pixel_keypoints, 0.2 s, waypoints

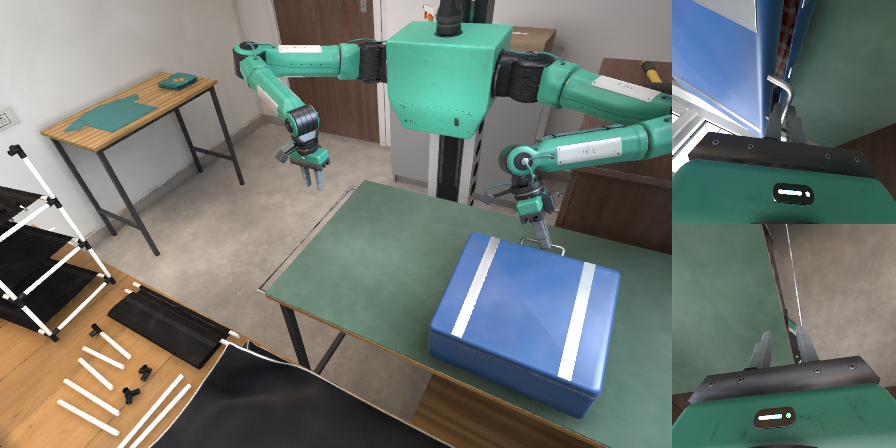R -66 -120 1223, 12 75 65, -83 -28 49, 35. L 492 44 956, 38 91 16, 52 -35 78, 8. Base. Camera 1610, -11 -75 -65

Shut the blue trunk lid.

R471388500 L690463510706528508705534514
